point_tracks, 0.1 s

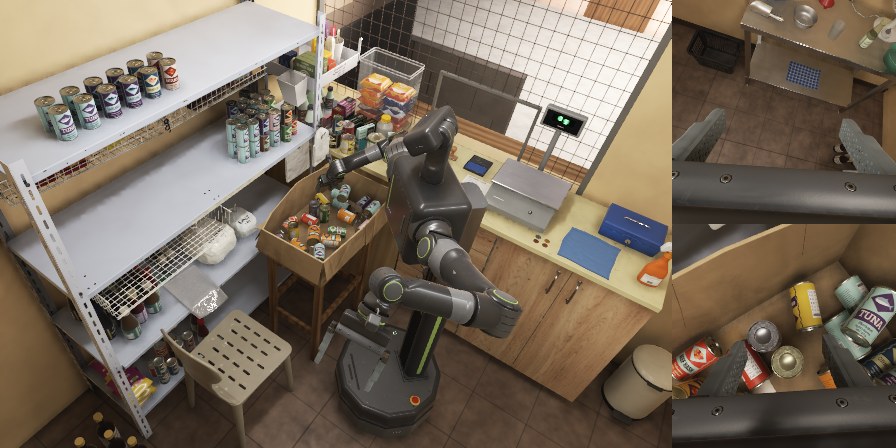R -51 -178 2308, -30 31 90, 88 -27 38, 72. L 17 316 1038, -44 89 9, -88 -45 15, 110. Camera 2436, 7 -71 -70
0: (331.6, 175.5, 2.200)
1: (315.6, 187.9, 2.290)
2: (332.8, 183.2, 2.326)
10: (367.9, 321.2, 1.028)
11: (316.3, 355.2, 1.048)
12: (369.8, 385.4, 1.028)

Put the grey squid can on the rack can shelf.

0: (332.6, 177.2, 2.212)
1: (315.3, 190.5, 2.294)
2: (330.9, 184.2, 2.339)
